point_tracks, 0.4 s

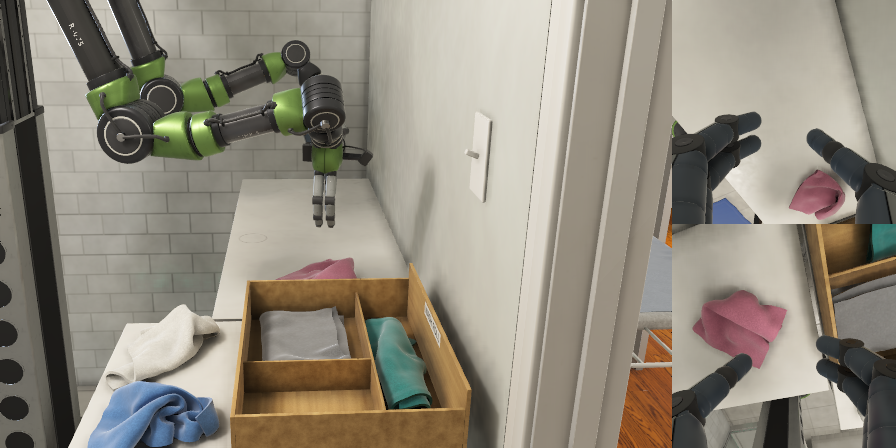R -17 -23 1323, -1 93 37, -10 36 -93, 56, tips 0 -37 145, 12 36 146, -12 36 147. L -25 -196 1766, 5 95 29, 90 9 -44, 40, tips 0 29 145, 12 -28 147, -12 -28 147. Base. Camera 602, 1 -95 -32
0: (326.5, 150.7, 1.279)
1: (328.4, 204.5, 1.358)
2: (323.9, 218.4, 1.288)
3: (0.000, -0.037, 0.145)
4: (0.012, 0.036, 0.146)
5: (-0.012, 0.036, 0.147)
10: (322.3, 99.3, 1.731)
11: (335.5, 146.9, 1.753)
12: (314.7, 146.1, 1.779)
13: (0.000, 0.029, 0.145)
14: (0.012, -0.028, 0.147)
15: (-0.012, -0.028, 0.147)
base: (0.000, 0.000, 0.000)

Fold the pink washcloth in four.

0: (326.3, 173.4, 1.292)
1: (328.2, 225.3, 1.372)
2: (323.7, 240.3, 1.301)
10: (322.5, 116.5, 1.745)
11: (335.6, 163.5, 1.767)
12: (315.0, 162.5, 1.793)
